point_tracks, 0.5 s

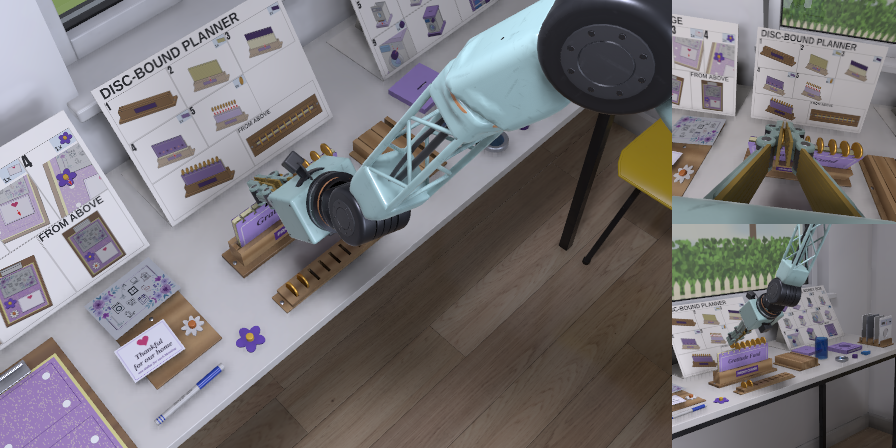R -129 -65 1327, -52 -13 85, 74 -57 36, 4. Camera 1186, -6 -59 -80
0: (293.4, 192.4, 1.225)
1: (255.6, 189.6, 1.323)
2: (266.2, 182.1, 1.331)

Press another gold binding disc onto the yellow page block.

0: (294.3, 198.0, 1.237)
1: (257.7, 194.2, 1.335)
2: (266.5, 187.9, 1.342)
